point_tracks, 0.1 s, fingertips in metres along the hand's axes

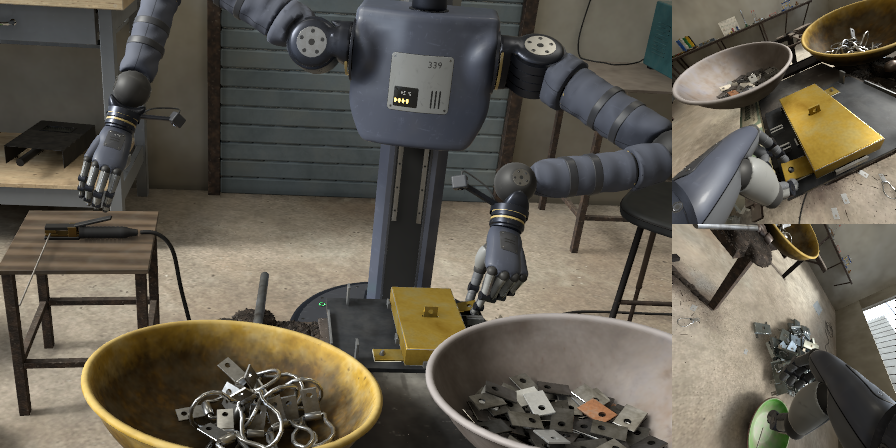R -452 -51 1524, -33 84 43, 2 47 -88, 45, tips 15 17 124, 21 77 125, 4 77 125, -12 78 122, -28 79 109. L 236 135 1319, -36 86 36, -7 -41 91, 13, tips 15 -27 125, 16 -65 126, 7 -45 63, -10 -43 56, -22 -42 51. Base. Camera 1296, 6 -91 -42
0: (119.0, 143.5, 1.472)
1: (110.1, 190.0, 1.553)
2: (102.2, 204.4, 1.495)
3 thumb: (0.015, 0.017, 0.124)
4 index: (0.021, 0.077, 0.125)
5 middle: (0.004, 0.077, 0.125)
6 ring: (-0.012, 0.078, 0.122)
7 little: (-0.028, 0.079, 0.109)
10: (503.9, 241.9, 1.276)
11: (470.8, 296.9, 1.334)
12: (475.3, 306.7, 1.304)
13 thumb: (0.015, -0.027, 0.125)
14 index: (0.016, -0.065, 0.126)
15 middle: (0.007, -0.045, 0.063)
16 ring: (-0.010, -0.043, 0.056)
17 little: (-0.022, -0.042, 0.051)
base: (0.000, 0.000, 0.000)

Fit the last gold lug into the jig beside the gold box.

0: (109.2, 139.1, 1.518)
1: (100.0, 183.0, 1.600)
2: (92.2, 197.6, 1.544)
3 thumb: (0.015, 0.016, 0.124)
5 middle: (0.004, 0.077, 0.126)
10: (503.7, 242.4, 1.276)
11: (471.5, 299.2, 1.328)
12: (474.2, 305.1, 1.310)
13 thumb: (0.017, -0.042, 0.121)
14 index: (0.018, -0.049, 0.121)
16 ring: (-0.010, -0.043, 0.055)
17 little: (-0.021, -0.041, 0.051)
